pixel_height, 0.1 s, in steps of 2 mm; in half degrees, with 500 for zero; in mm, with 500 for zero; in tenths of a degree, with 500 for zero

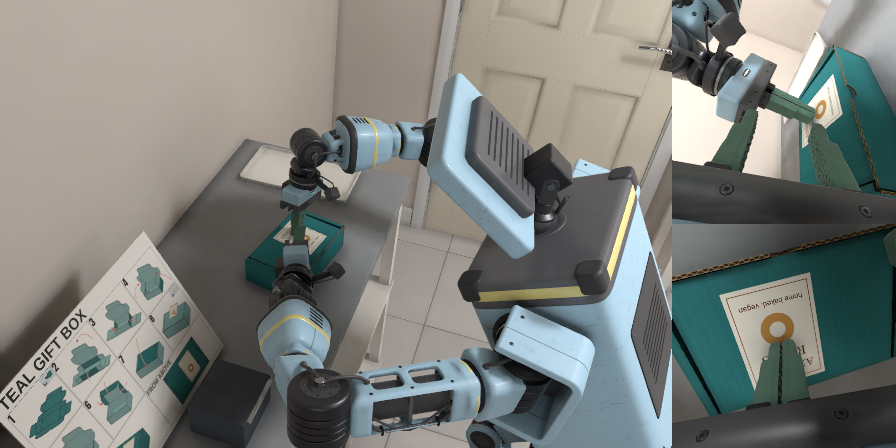R -36 1036 1232, -10 98 -18, -45 -20 -87, 1. L -20 979 1125, 5 12 99, 11 99 -13, 50. Base. Camera 1975, 3 63 77, 100 -5 0

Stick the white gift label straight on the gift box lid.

R296231467500500500505 L297241503499509500503 B500500500
